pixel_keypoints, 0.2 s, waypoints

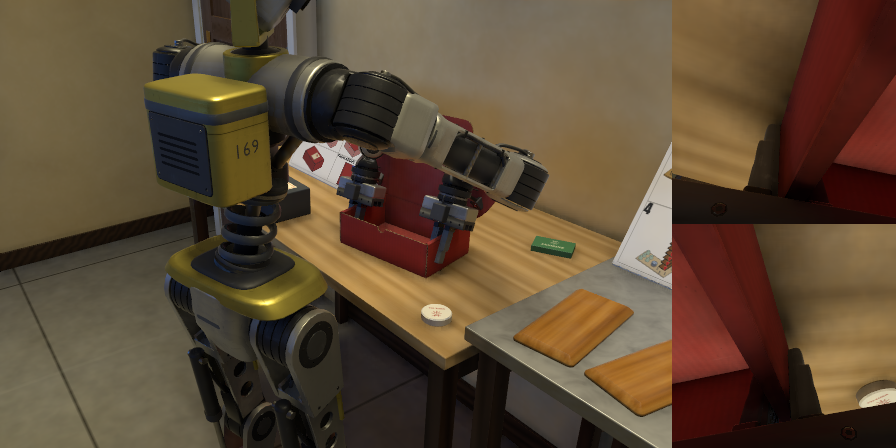R 214 69 1328, -25 96 14, 72 28 -63, 9. L 39 15 1491, -22 96 18, 72 28 -63, 9. Base. Camera 1461, -1 -91 -42

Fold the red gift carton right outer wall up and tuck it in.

R613481506593558504602563507 L526439503516512502511509498 B500500500
